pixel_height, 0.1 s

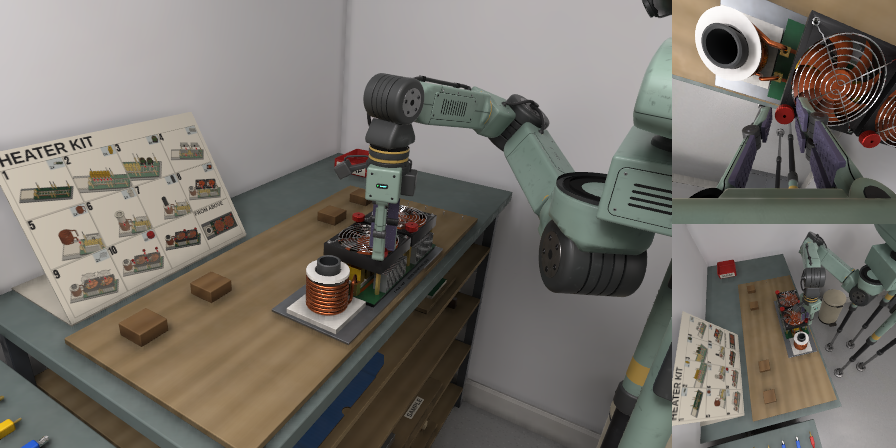R 92 384 745, 0 100 0, 26 0 97, 30. Base. Camera 514, 2 42 91, 100 -4 0

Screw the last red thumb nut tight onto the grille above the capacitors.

R380243130500442500500 B500500500
